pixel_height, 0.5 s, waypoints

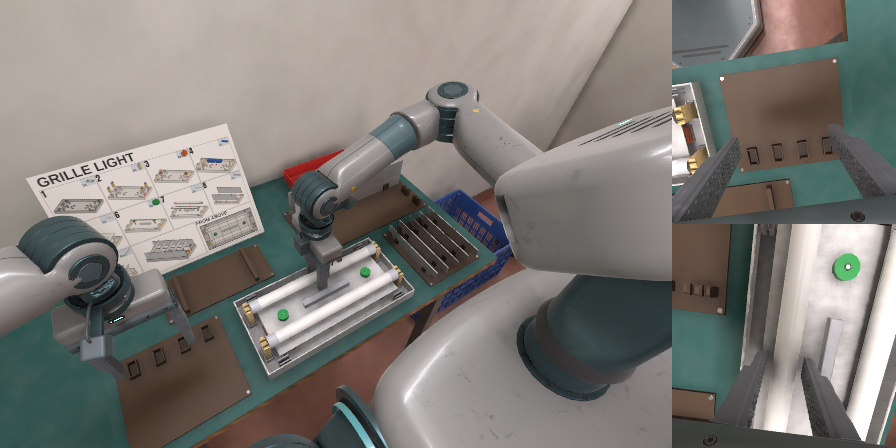R -22 684 464, 0 100 0, 53 0 -85, 40. L -279 569 231, 0 100 0, -85 0 -53, 100. Base. Camera 734, 2 73 68, 100 -3 0

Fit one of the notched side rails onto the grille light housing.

R317259099500500500482 L153351165 B500500500
